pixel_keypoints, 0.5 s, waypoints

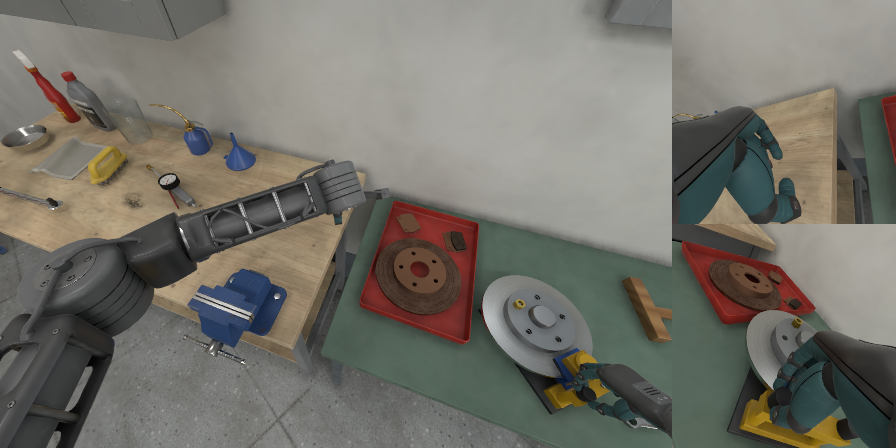R 518 349 563, -1 60 80, -17 -79 59, 17, tips 14 29 124, 24 60 125, 6 61 125, -10 43 56. L -4 -30 667, 0 58 81, 23 79 -57, 14, tips 17 -26 107, 17 -68 108, 6 -43 74, -10 -41 66. Base. Camera 779, 0 -61 -79

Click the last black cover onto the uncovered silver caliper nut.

R800739501756770498741733504t500496500i500504500m500504500r500500500 L497427500499490497496470503t500500500i500500500m500500500r500500500
